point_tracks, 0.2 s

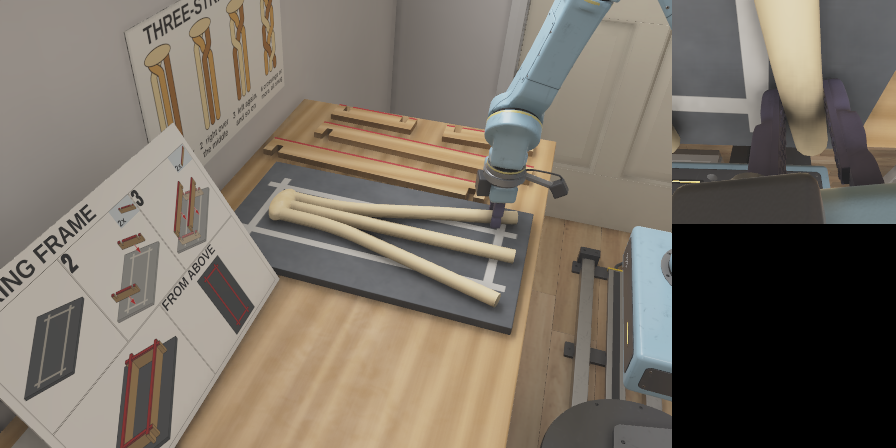R 283 -8 1075, 1 79 62, 7 -61 79, 23. Base. Camera 687, 0 -79 -62
0: (505.8, 161.0, 1.001)
1: (496.2, 226.0, 1.058)
2: (492.9, 211.3, 1.092)
base: (0.000, 0.000, 0.000)

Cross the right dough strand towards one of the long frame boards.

0: (505.9, 145.3, 0.999)
1: (496.3, 211.0, 1.057)
2: (492.8, 197.4, 1.089)
